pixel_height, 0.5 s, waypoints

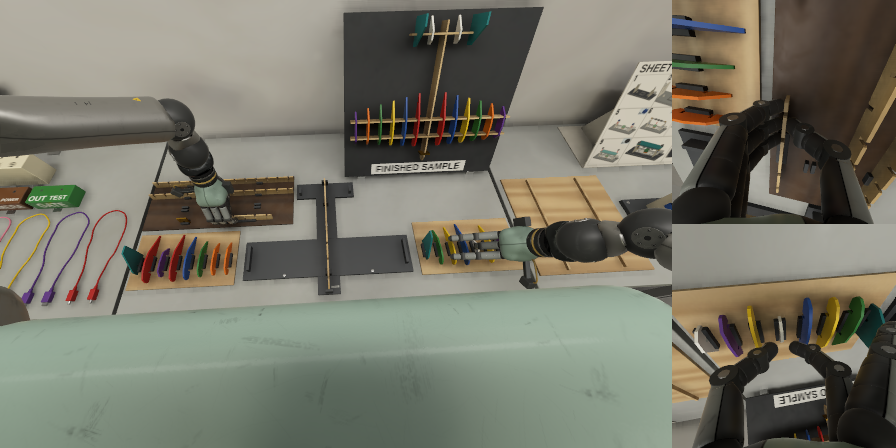R 395 627 249, -16 93 33, -99 -14 -11, 12, tips 0 -16 145, 23 101 130, 0 14 146, -23 102 130. L -319 657 354, 1 99 -17, -6 17 98, 0, tips 0 10 145, 23 -7 147, 0 -8 147, -23 -8 147. Base. Camera 682, 0 89 45, 100 0 0

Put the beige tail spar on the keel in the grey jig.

R485245056499500500501t500500501i500502498m500500500r500500499 L237205057500500500501t500479488i500512494m500511495r500512494 B500500500
